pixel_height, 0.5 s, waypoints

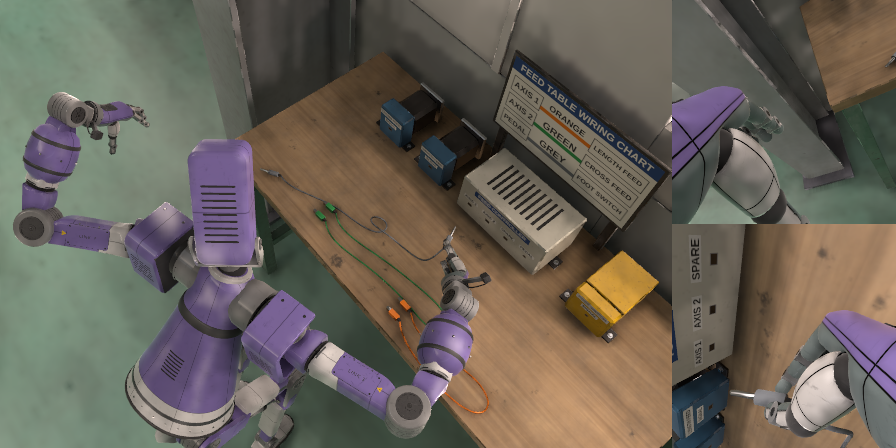R 288 1470 786, -26 -1 97, 39 91 11, 3, tips 17 34 124, 16 59 125, 7 45 65, -10 42 58. L -563 1343 1054, 0 100 0, -61 0 -79, 96, tips 15 12 123, 21 -106 124, 4 -106 125, -13 -107 122. Base. Camera 1565, 0 86 50, 100 1 0

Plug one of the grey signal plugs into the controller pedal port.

R492271078496529534497t501513496i502486495m500500498r500501499 L128135222 B500500500
